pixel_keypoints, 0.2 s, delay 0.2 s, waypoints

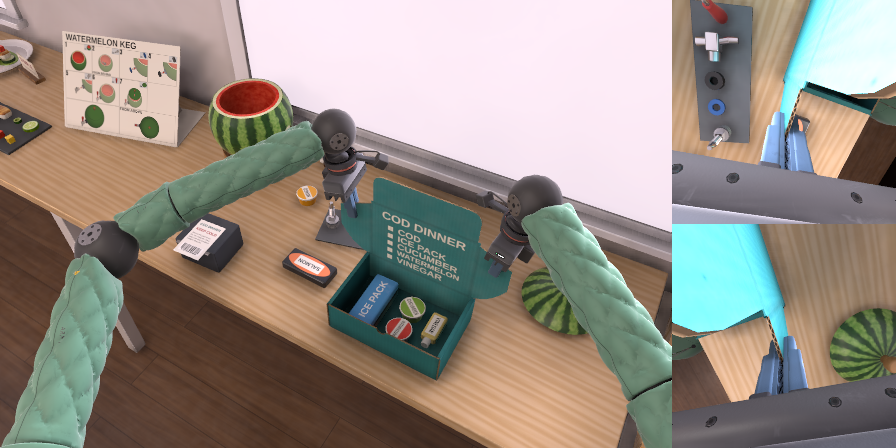R 317 88 1126, -9 61 79, 62 -58 53, 2. L 38 -29 1256, 20 73 65, -43 66 -61, 2. Base. Camera 1095, -5 -69 -72

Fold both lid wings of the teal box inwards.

R673519491651573497657568492 L503423489514488494515481492 B499500500
